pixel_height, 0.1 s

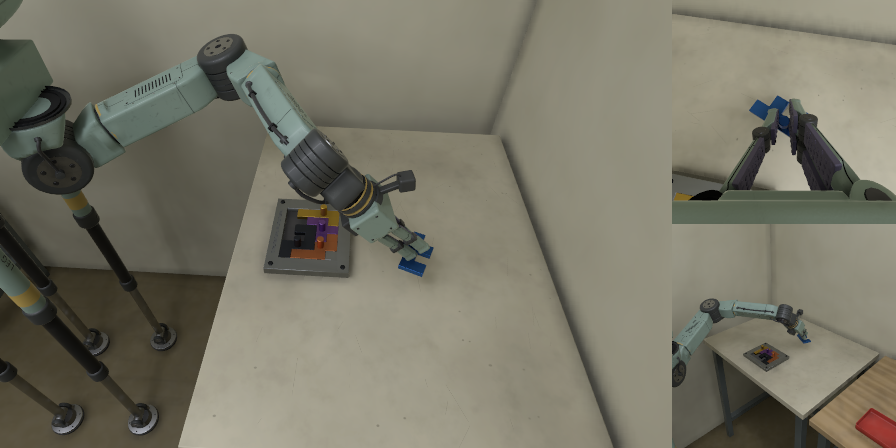R 141 539 457, 66 75 7, 12 -1 -99, 13. Camera 643, 2 73 68, 100 -2 0

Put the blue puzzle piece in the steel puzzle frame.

R377230103501489501488
